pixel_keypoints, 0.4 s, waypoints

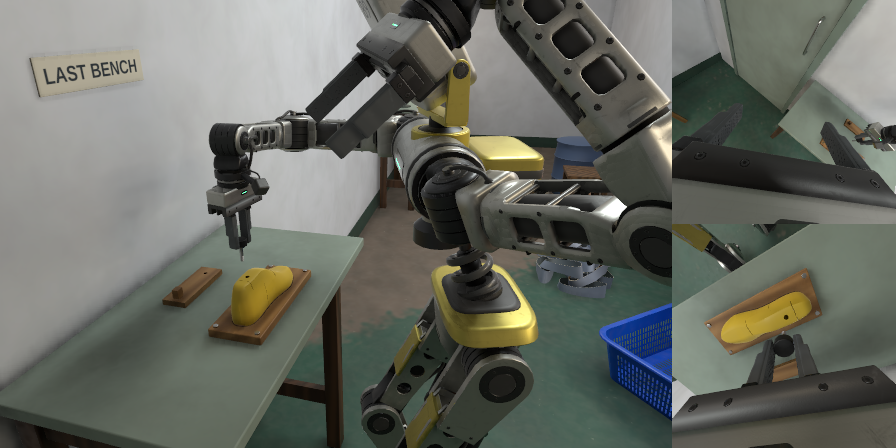R -198 33 997, 2 92 39, -49 35 -80, 26. L -6 -100 480, -73 67 17, -20 -45 87, 110. Base. Camera 592, -2 -92 -38

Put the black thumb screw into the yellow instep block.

R403451494411532483406537503 L583217501 B500500500
